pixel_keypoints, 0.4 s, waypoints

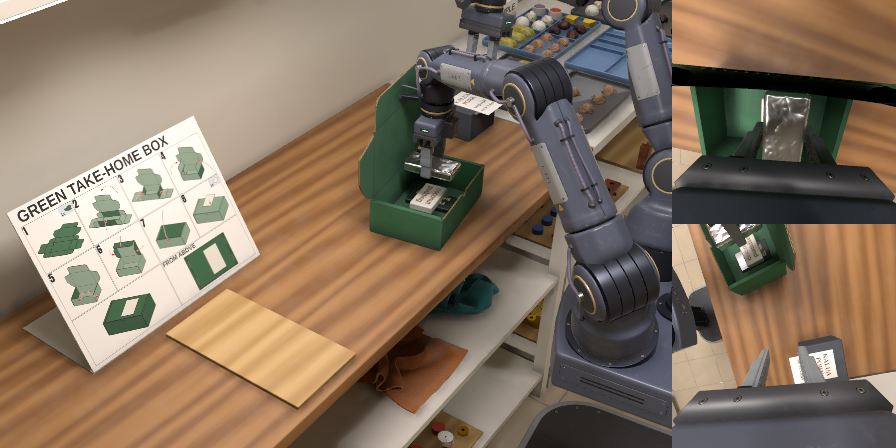R 319 -354 2029, -10 91 40, -70 -35 63, 41. L 199 -123 1888, 0 83 56, 46 -50 73, 56. Base. Camera 1065, -1 -83 -56

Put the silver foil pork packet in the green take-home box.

R650181500652267500631257500 L596351509600415508586439510 B500500500
